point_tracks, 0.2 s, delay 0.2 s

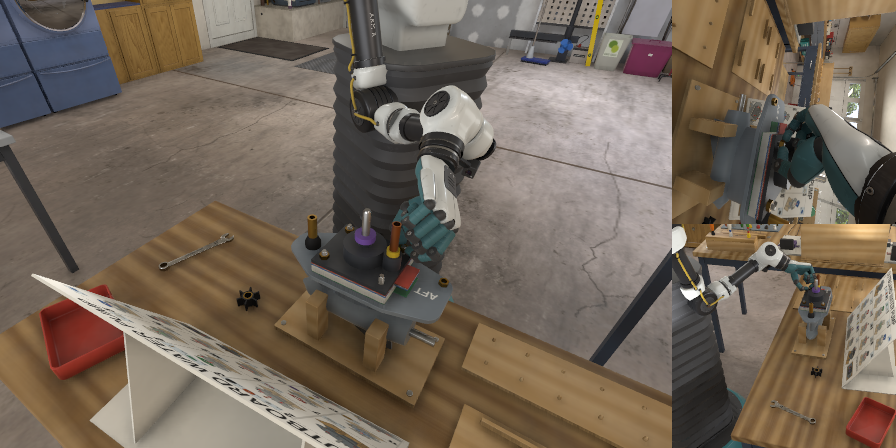R 93 39 546, -67 71 21, 38 57 -73, 1, tips 17 35 106, 19 58 107, 7 43 71, -10 40 63, -21 40 57. Base. Camera 562, 1 -79 -61
0: (458.8, 190.2, 0.520)
1: (394.5, 245.3, 0.553)
2: (401.7, 254.3, 0.538)
3: (0.017, 0.035, 0.106)
4: (0.019, 0.058, 0.107)
5: (0.007, 0.043, 0.071)
6: (-0.010, 0.040, 0.063)
7: (-0.021, 0.040, 0.057)
base: (0.000, 0.000, 0.000)

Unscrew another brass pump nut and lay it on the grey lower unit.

0: (431.2, 176.4, 0.550)
1: (394.0, 248.7, 0.547)
2: (406.9, 253.8, 0.539)
3: (0.018, 0.042, 0.102)
4: (0.020, 0.051, 0.104)
5: (0.007, 0.043, 0.069)
6: (-0.010, 0.040, 0.061)
7: (-0.021, 0.040, 0.055)
